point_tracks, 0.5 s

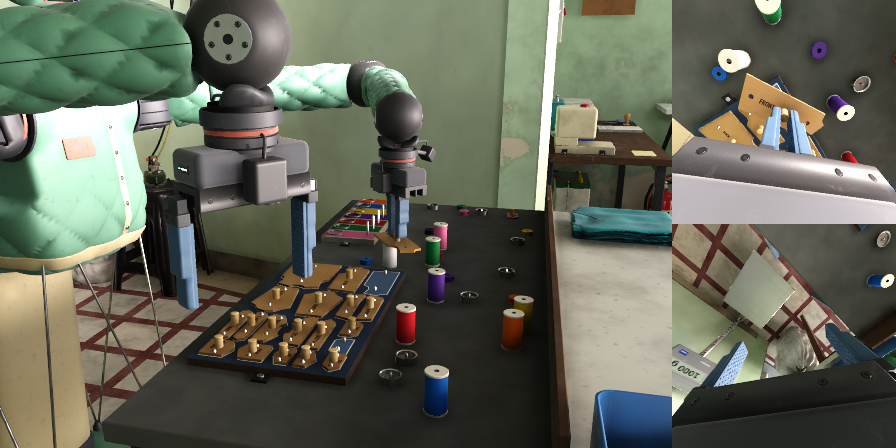R -79 48 612, 1 96 27, 78 -18 60, 110. L 113 11 1251, 2 96 27, 51 22 -83, 11. Camera 1250, -1 -96 -27
0: (241.3, 144.4, 0.580)
1: (181.7, 293.5, 0.573)
2: (305.1, 261.4, 0.651)
10: (396.9, 165.0, 1.219)
11: (401.3, 231.0, 1.238)
12: (391.4, 227.1, 1.264)

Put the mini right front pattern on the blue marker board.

0: (241.4, 144.0, 0.580)
1: (181.8, 293.1, 0.573)
2: (305.2, 261.1, 0.651)
10: (380.1, 187.7, 1.201)
11: (380.2, 253.9, 1.223)
12: (379.4, 250.5, 1.242)
